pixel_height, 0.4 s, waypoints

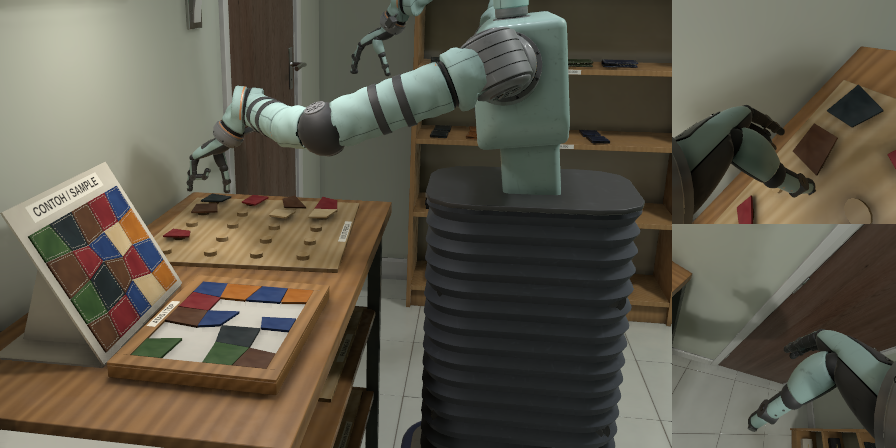R 86 212 1931, 0 100 0, -81 0 58, 81, tips 13 -10 103, 18 89 104, 3 90 105. L -272 415 1564, 0 100 -1, 98 0 -17, 47, tips 13 1 105, 13 -80 106, 5 -37 62. Base. Camera 486, 0 30 95, 100 0 0

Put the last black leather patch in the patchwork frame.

R369070274 L211185054501523500501t500501500i500500500m500500500 B500500500
